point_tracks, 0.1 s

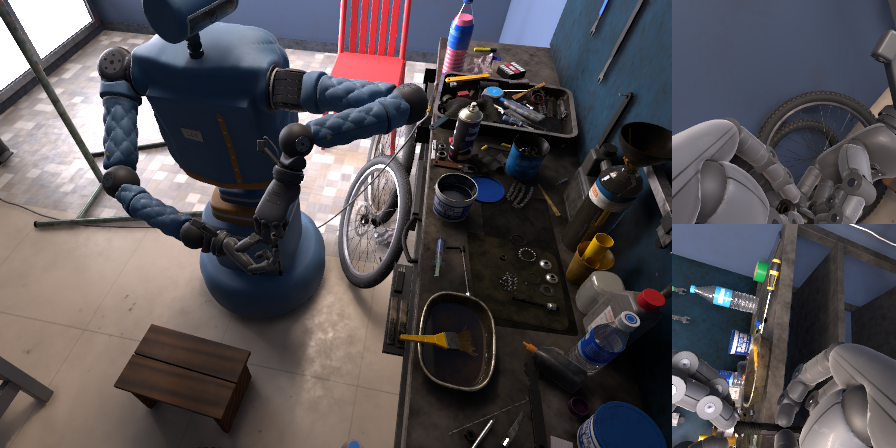R -134 58 989, 95 -32 -1, 31 93 -22, 0, tips 17 36 108, 24 52 109, 6 45 63, -14 43 56. L -141 21 947, 1 65 76, 44 -69 58, 7, tips 17 -36 122, 25 -59 124, 6 -60 123, -13 -42 57. Camera 876, 0 -65 -76
0: (230.8, 263.4, 0.991)
1: (277.4, 243.5, 0.991)
2: (279.7, 251.4, 0.987)
3: (0.017, 0.036, 0.108)
4: (0.024, 0.052, 0.109)
5: (0.006, 0.045, 0.063)
6: (-0.014, 0.043, 0.056)
10: (265.9, 195.2, 0.855)
11: (276.0, 228.0, 0.955)
12: (269.7, 236.3, 0.939)
13: (0.017, -0.036, 0.122)
14: (0.025, -0.059, 0.124)
15: (0.006, -0.060, 0.123)
16: (-0.013, -0.042, 0.057)

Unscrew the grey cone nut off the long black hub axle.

0: (230.5, 263.4, 0.990)
1: (277.1, 243.4, 0.991)
2: (279.5, 251.3, 0.986)
3: (0.022, 0.051, 0.102)
4: (0.023, 0.033, 0.091)
6: (-0.013, 0.043, 0.056)
10: (265.7, 196.0, 0.854)
11: (273.5, 229.3, 0.952)
12: (271.8, 236.2, 0.939)
13: (0.018, -0.049, 0.118)
14: (0.024, -0.052, 0.122)
15: (0.006, -0.054, 0.121)
16: (-0.013, -0.043, 0.057)
